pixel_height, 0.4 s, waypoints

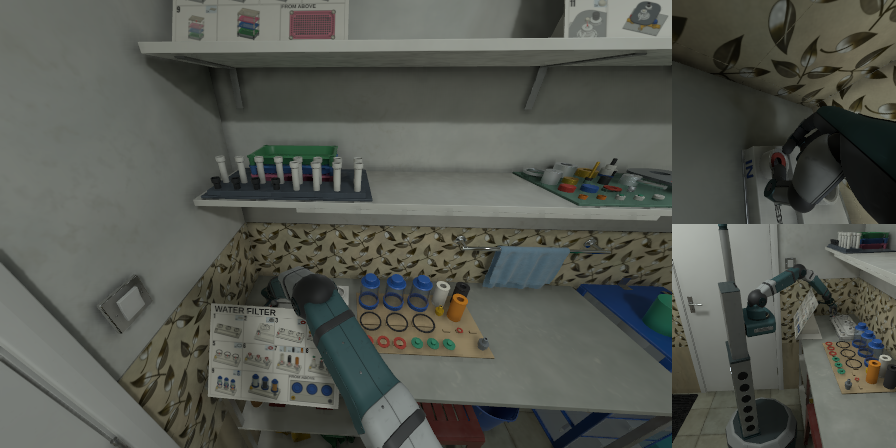R -274 802 664, 9 99 8, -68 0 73, 10, tips 18 29 106, 18 64 108, 6 45 65. Base. Camera 847, 0 50 86, 100 0 0

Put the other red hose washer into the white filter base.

R272305046500501500508t499495500i499505500m500500507 B500500500
